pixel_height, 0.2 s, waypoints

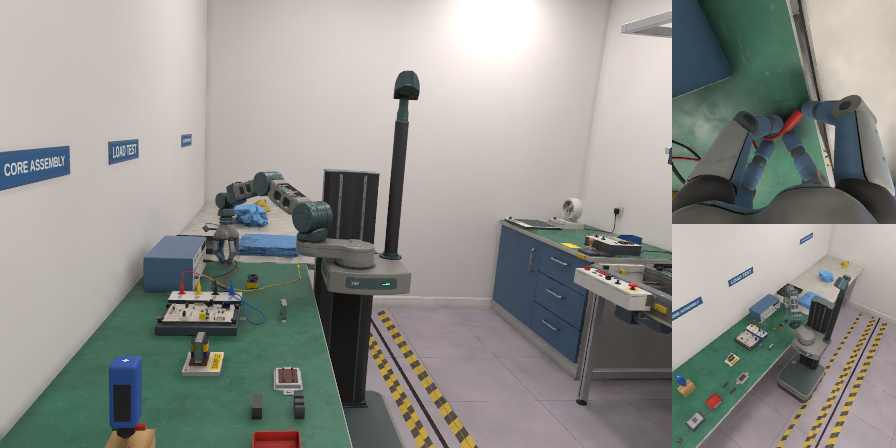R -442 586 2108, 4 100 -7, 83 0 56, 6, tips 0 -15 159, 44 0 157, 0 10 157, -32 0 157. Base. Camera 607, 1 18 98, 100 -6 0

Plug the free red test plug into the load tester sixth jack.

R226259020499500500495t500504499i499500501m500500500r500500500
